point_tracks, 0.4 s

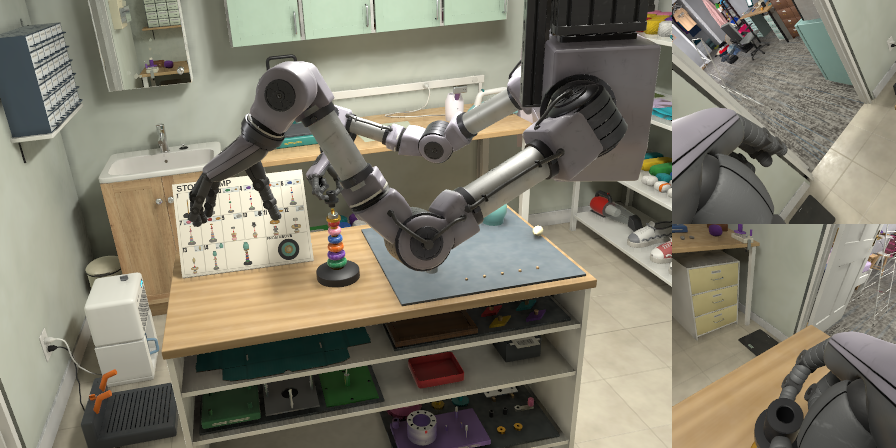R -15 -72 1747, 32 94 9, -82 33 -48, 12, tips 15 28 108, 22 63 109, 5 45 62, -12 43 55, -28 40 51. L -154 -17 969, 8 91 41, 98 0 -19, 96, tips 15 12 123, 26 -105 124, 5 -106 125, -16 -106 122, -40 -102 103. Base. Camera 901, -8 -91 -41
0: (316.4, 158.5, 1.736)
1: (334.5, 196.5, 1.755)
2: (325.5, 199.9, 1.740)
3: (0.015, 0.028, 0.108)
4: (0.022, 0.063, 0.109)
5: (0.005, 0.045, 0.062)
6: (-0.012, 0.043, 0.055)
7: (-0.028, 0.040, 0.051)
10: (227.3, 139.7, 0.921)
11: (273.3, 212.2, 0.958)
12: (204.3, 212.2, 0.981)
13: (0.015, 0.012, 0.123)
14: (0.026, -0.105, 0.124)
15: (0.005, -0.106, 0.125)
16: (-0.016, -0.106, 0.122)
17: (-0.040, -0.102, 0.103)
base: (0.000, 0.000, 0.000)

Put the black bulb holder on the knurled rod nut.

0: (316.5, 160.0, 1.739)
1: (333.0, 198.5, 1.754)
2: (327.3, 200.6, 1.744)
3: (0.016, 0.033, 0.106)
4: (0.022, 0.058, 0.107)
7: (-0.027, 0.040, 0.051)
10: (227.4, 139.8, 0.921)
11: (273.4, 212.3, 0.958)
12: (204.5, 212.3, 0.981)
